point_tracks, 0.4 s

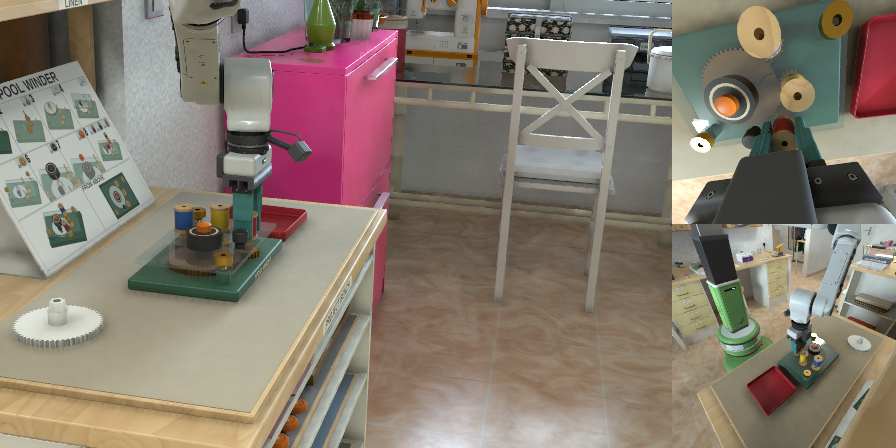R -138 3 1478, -4 95 31, 21 -30 93, 31. Base. Camera 554, 3 -95 -32
0: (247.2, 150.4, 1.441)
1: (241.4, 230.2, 1.454)
2: (251.3, 220.3, 1.502)
base: (0.000, 0.000, 0.000)

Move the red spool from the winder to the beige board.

0: (247.0, 146.1, 1.439)
1: (244.3, 223.1, 1.467)
2: (248.2, 219.2, 1.486)
